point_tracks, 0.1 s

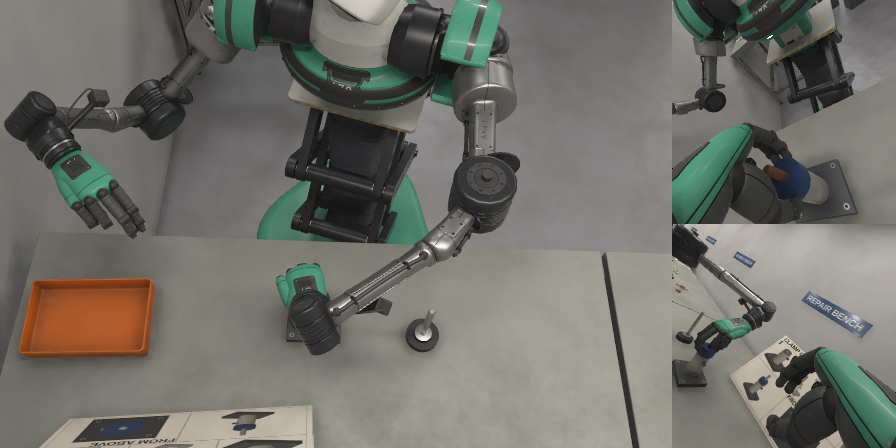R -330 -1 1035, 38 76 53, 57 26 -78, 34, tips 15 23 124, 23 71 125, 7 72 125, -10 40 66, -22 39 60. L -39 134 1117, -1 45 89, 21 88 -43, 43, tips 14 -17 124, 24 -75 125, 6 -75 125, -10 -40 65, -21 -39 59. Base. Camera 1163, 1 -46 -89
0: (84.2, 161.9, 0.971)
1: (123.0, 218.1, 1.056)
2: (133.8, 226.9, 1.014)
3: (0.015, 0.023, 0.124)
4: (0.023, 0.071, 0.125)
5: (0.007, 0.072, 0.125)
6: (-0.010, 0.040, 0.066)
7: (-0.022, 0.039, 0.060)
10: (310.9, 274.3, 1.010)
11: (316.0, 317.7, 1.104)
12: (308.8, 283.7, 1.131)
13: (0.014, -0.017, 0.124)
14: (0.024, -0.075, 0.125)
15: (0.006, -0.075, 0.125)
16: (-0.010, -0.040, 0.065)
17: (-0.021, -0.039, 0.059)
base: (0.000, 0.000, 0.000)

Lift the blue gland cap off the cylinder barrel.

0: (84.4, 162.0, 0.971)
1: (123.1, 218.3, 1.056)
2: (134.0, 227.1, 1.014)
5: (0.007, 0.071, 0.125)
6: (-0.010, 0.041, 0.066)
7: (-0.021, 0.039, 0.059)
10: (311.1, 274.3, 1.009)
11: (318.1, 312.0, 1.108)
12: (306.4, 289.3, 1.126)
13: (0.019, -0.062, 0.107)
14: (0.021, -0.053, 0.119)
15: (0.005, -0.054, 0.117)
16: (-0.010, -0.040, 0.063)
17: (-0.020, -0.039, 0.056)
